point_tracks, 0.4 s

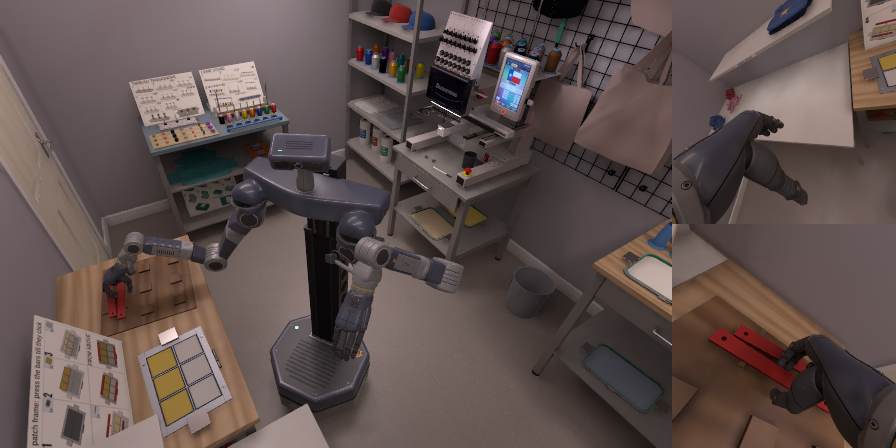R -845 268 1486, 0 76 65, -92 26 -31, 36, tips 15 21 124, 24 72 125, 6 73 125, -10 41 66, -22 39 60. L 28 289 982, 0 76 65, 43 -59 68, 96, tips 15 12 123, 21 -106 124, 4 -106 125, -12 -107 122, -28 -104 102. Base. Camera 1203, 0 -76 -65
0: (109.2, 270.3, 1.408)
1: (128.7, 288.7, 1.495)
2: (113.2, 293.2, 1.477)
3: (0.015, 0.021, 0.124)
4: (0.024, 0.072, 0.125)
5: (0.006, 0.073, 0.125)
6: (-0.010, 0.041, 0.066)
7: (-0.022, 0.039, 0.060)
10: (346.6, 305.6, 0.904)
11: (354.5, 316.9, 1.022)
12: (336.2, 352.1, 0.942)
13: (0.015, 0.012, 0.123)
14: (0.021, -0.106, 0.124)
15: (0.004, -0.106, 0.125)
16: (-0.012, -0.107, 0.122)
17: (-0.028, -0.104, 0.102)
base: (0.000, 0.000, 0.000)

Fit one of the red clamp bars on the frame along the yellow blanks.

0: (111.3, 271.3, 1.414)
1: (130.7, 289.5, 1.500)
2: (115.2, 294.0, 1.483)
5: (0.006, 0.072, 0.125)
7: (-0.021, 0.039, 0.059)
10: (346.7, 305.6, 0.904)
11: (354.6, 316.9, 1.022)
12: (336.3, 352.1, 0.943)
